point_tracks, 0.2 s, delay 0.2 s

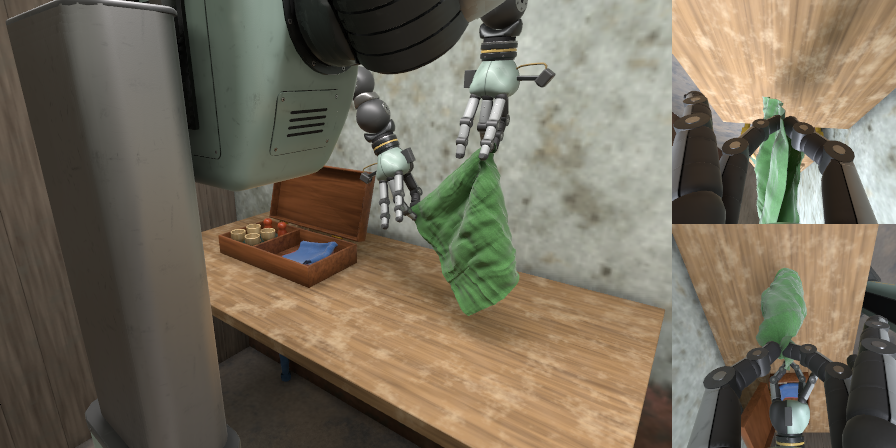R 288 -148 782, 5 93 35, -66 29 -69, 0, tips 0 -12 143, 23 86 142, 0 4 143, -23 77 145. L 174 -29 943, 38 92 -3, 66 -25 70, 0, tips 0 7 145, 23 -84 143, 0 -7 149, -23 -89 140. Base. Camera 520, -2 -95 -32
0: (495.6, 74.9, 0.740)
1: (492.2, 142.4, 0.789)
2: (487.9, 144.2, 0.775)
3: (0.000, -0.012, 0.143)
4: (0.023, 0.086, 0.142)
5: (0.000, 0.004, 0.143)
6: (-0.023, 0.077, 0.145)
10: (391.7, 161.0, 0.947)
11: (414.8, 209.2, 0.950)
12: (410.1, 211.3, 0.936)
13: (0.000, 0.007, 0.145)
14: (0.023, -0.084, 0.143)
15: (0.000, -0.007, 0.149)
16: (-0.023, -0.089, 0.140)
base: (0.000, 0.000, 0.000)

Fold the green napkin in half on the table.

0: (494.9, 74.5, 0.741)
1: (491.7, 142.0, 0.790)
2: (487.3, 143.8, 0.776)
3: (0.000, 0.005, 0.135)
4: (0.023, 0.088, 0.140)
5: (0.000, -0.016, 0.131)
10: (391.7, 161.1, 0.947)
11: (414.9, 209.3, 0.950)
12: (410.1, 211.4, 0.936)
13: (0.000, -0.015, 0.132)
14: (0.023, -0.089, 0.140)
15: (0.000, 0.029, 0.125)
